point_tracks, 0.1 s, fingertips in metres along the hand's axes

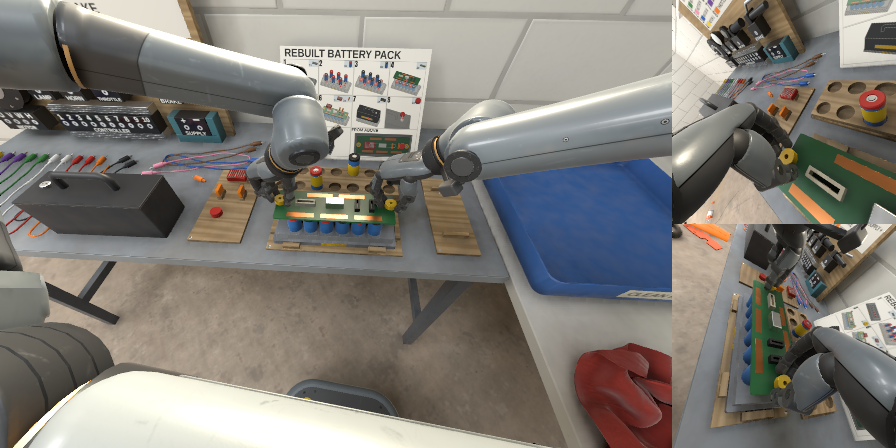R 116 -45 533, 1 62 78, -83 -43 35, 21, tips 16 27 124, 25 64 125, 6 66 124, -14 43 56. L -124 -60 543, 1 62 78, 82 44 -36, 22, tips 17 -26 124, 25 -66 125, 6 -63 124, -13 -42 57. Base. Head 9 52. Camera 497, 0 -62 -78
0: (399.9, 155.9, 0.438)
1: (397.8, 206.3, 0.525)
2: (380.3, 198.5, 0.540)
3 thumb: (0.016, 0.027, 0.124)
4 index: (0.025, 0.064, 0.125)
5 middle: (0.006, 0.066, 0.124)
6 ring: (-0.014, 0.043, 0.056)
10: (266.4, 148.8, 0.449)
11: (285.8, 199.6, 0.535)
12: (271.7, 192.0, 0.550)
13 thumb: (0.017, -0.026, 0.124)
14 index: (0.025, -0.066, 0.125)
15 middle: (0.006, -0.063, 0.124)
16 ring: (-0.013, -0.042, 0.057)
base: (0.000, 0.000, 0.000)
head: (0.158, 0.901)

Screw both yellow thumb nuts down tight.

0: (402.7, 154.8, 0.439)
1: (402.1, 204.2, 0.528)
2: (380.6, 198.5, 0.539)
3 thumb: (0.016, 0.024, 0.124)
4 index: (0.025, 0.068, 0.125)
5 middle: (0.006, 0.070, 0.124)
6 ring: (-0.013, 0.042, 0.057)
10: (267.0, 148.5, 0.450)
11: (288.4, 198.6, 0.537)
12: (269.1, 192.9, 0.549)
13 thumb: (0.017, -0.022, 0.124)
14 index: (0.025, -0.070, 0.125)
15 middle: (0.006, -0.068, 0.124)
16 ring: (-0.014, -0.042, 0.057)
